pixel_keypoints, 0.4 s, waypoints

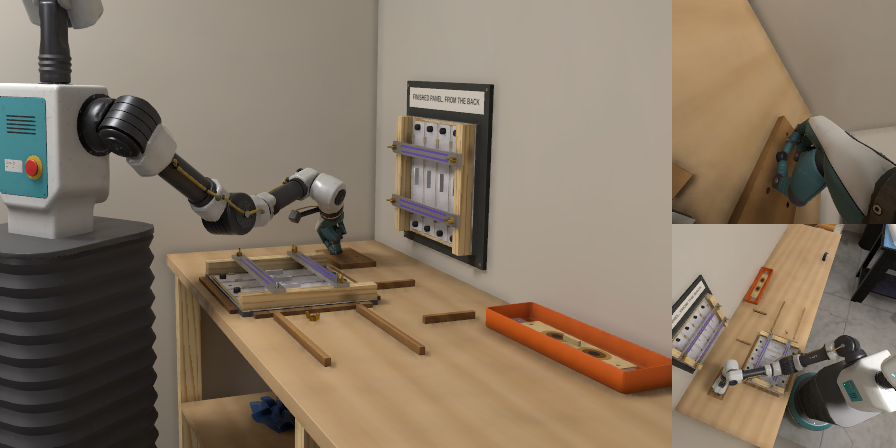R 0 81 2321, 34 89 30, -35 -18 92, 3, tips 18 33 106, 18 58 108, 7 44 68, -10 40 60, -21 40 54. Base. Camera 509, 1 -98 -18

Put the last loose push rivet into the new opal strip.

R478466493496527495493525492t500505498i501492496m500500497r500501497l500500498 B500500500
